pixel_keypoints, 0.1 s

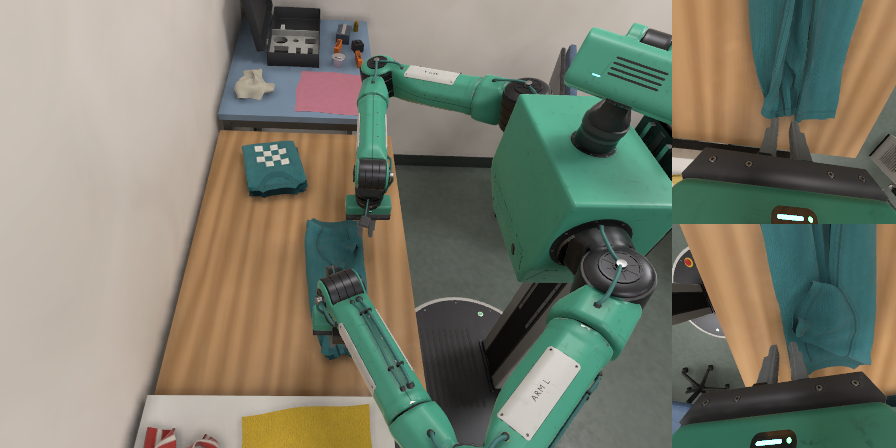R 78 21 1196, -2 65 76, -100 0 -3, 16. L 7 260 997, -2 65 76, 100 1 2, 16. Base. Camera 999, 5 -65 -76

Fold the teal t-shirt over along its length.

R530463500534509500520509500 L501633500509673500493673500 B500500500
